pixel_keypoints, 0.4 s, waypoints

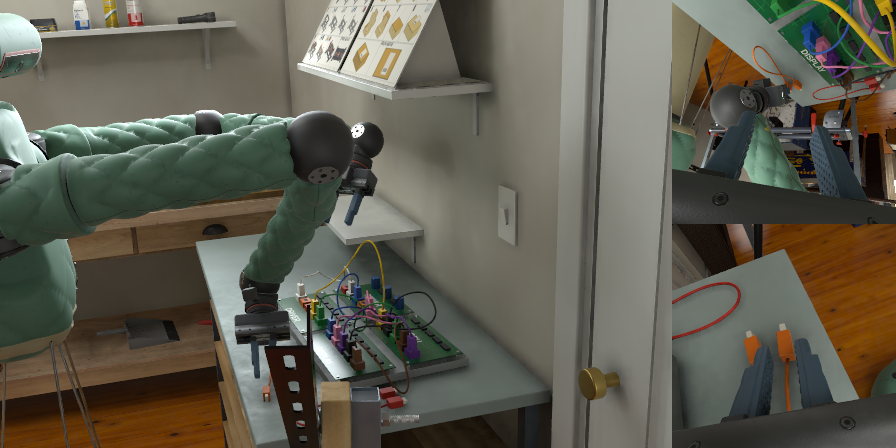R -142 293 1530, 11 82 -57, -99 8 -8, 21. L 4 -13 1738, -31 88 -35, 85 9 -53, 49. Base. Camera 745, -5 -96 -28

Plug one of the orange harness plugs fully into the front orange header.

R428660491441740492420742492 L517422500 B500500500
